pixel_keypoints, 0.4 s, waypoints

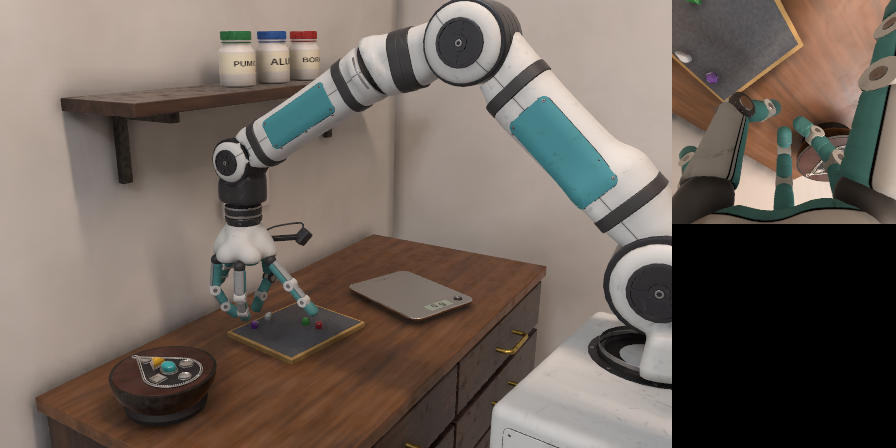R -148 140 1089, 0 96 27, -64 21 -74, 23, tips 0 -19 146, 113 -37 129, 11 15 147, -11 16 146, -113 -37 129. Base. Camera 540, -1 -96 -28

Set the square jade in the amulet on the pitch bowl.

R454509590465598588447608589i500500500m500500500r500500500l500500500 B500500500
